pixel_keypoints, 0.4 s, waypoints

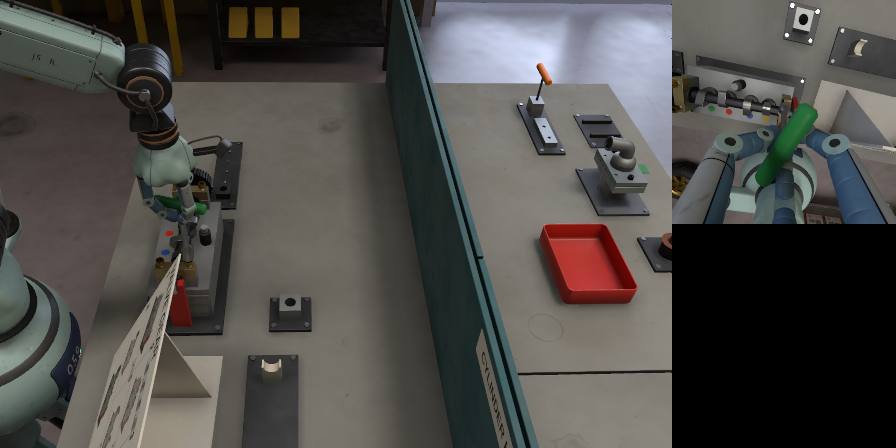R -258 -18 1064, 1 72 69, -28 67 -69, 4, tips 0 -12 146, 9 6 146, -5 4 146. Base. Camera 977, 3 -73 -68

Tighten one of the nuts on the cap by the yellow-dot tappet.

R331398495341478495346488501t501514492i491487493m504496498 B500500500
